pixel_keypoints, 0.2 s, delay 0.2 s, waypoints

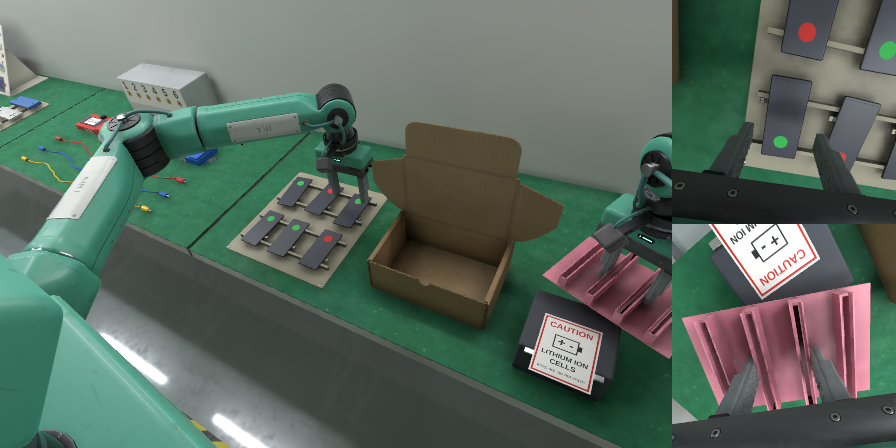R 412 81 573, 16 70 69, -56 -51 65, 51. L 31 -69 904, 15 71 69, -85 -26 46, 61. Base. Camera 1449, -16 -71 -69

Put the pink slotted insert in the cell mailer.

R770525446771632462718599445 L504386499497446500529459499 B500500500
